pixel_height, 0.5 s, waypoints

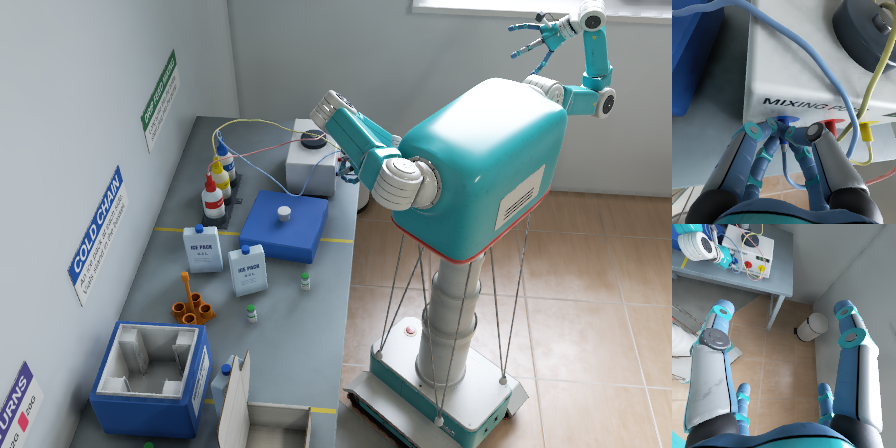R 545 1074 1800, -71 66 23, 53 29 80, 126, tips 0 -73 123, 72 0 123, 0 72 123, -72 0 123. L 23 1415 1658, -66 67 34, -44 -71 55, 3, tips 0 2 119, 7 0 121, 0 -14 121, -14 0 122. Base. Camera 1485, 0 70 71, 100 0 0

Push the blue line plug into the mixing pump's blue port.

R521050411500500500500r500500500 L342171072500499501497t500486490i474500479m500526483r527500481 B500500500
